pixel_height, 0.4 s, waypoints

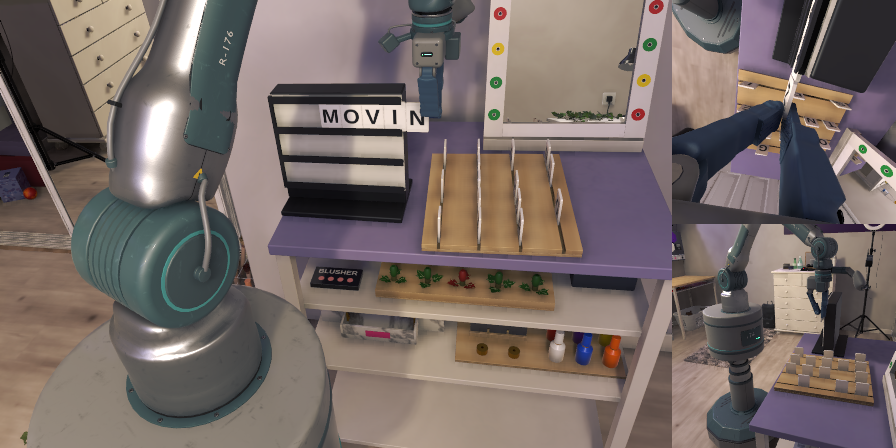R 124 425 897, -1 100 0, 27 0 96, 3. Camera 638, -6 58 81, 99 11 0

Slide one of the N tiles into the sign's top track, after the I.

R425111213500500500497
